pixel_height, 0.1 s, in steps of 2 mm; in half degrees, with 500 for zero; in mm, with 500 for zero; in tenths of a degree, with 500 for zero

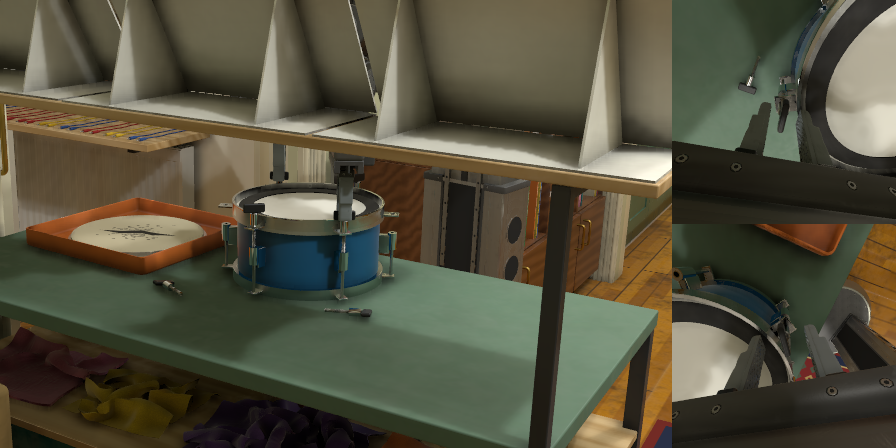R -96 407 1789, 0 100 0, -1 0 100, 46. L 24 407 1517, 0 100 0, -8 0 100, 30. Base. Camera 1386, 1 27 96, 100 -3 0

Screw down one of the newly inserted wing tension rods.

R278171489500500500460 L343209489500500500470 B500500500
